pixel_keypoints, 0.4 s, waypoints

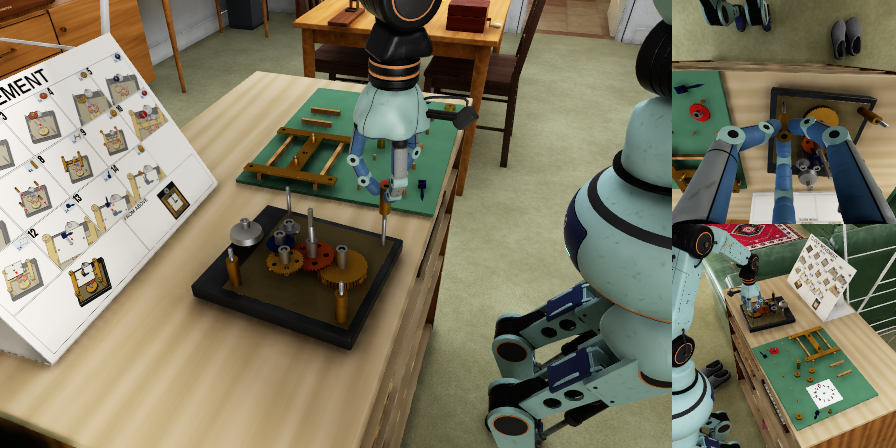R 70 -50 671, 1 79 61, -75 41 -52, 11, tips 0 -12 146, 12 7 146, -13 7 146. Base. Camera 500, -1 -79 -61

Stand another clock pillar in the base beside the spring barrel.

R554349528554463520544471528t500508496i492494496m509495496 B500500500
